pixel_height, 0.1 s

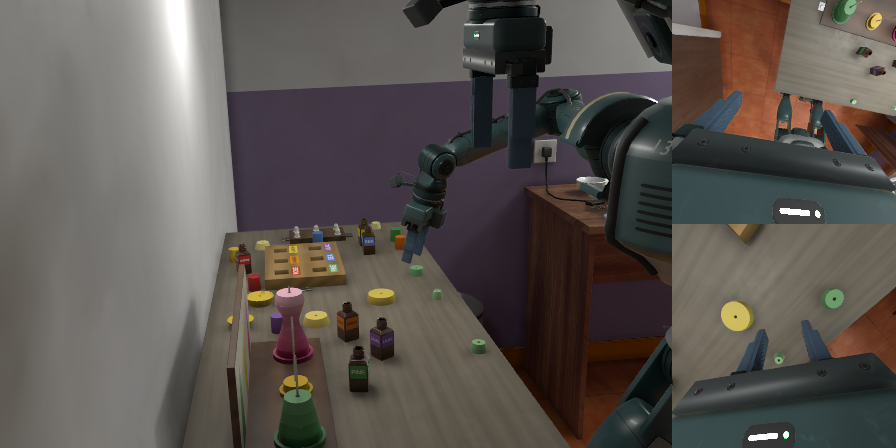R 146 473 1420, -23 96 12, 47 0 88, 47. L 158 120 692, 0 100 0, -9 0 100, 110. Base. Camera 554, -1 27 96, 100 4 0

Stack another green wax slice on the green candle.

R416247075501509500500 L498144435 B500500500
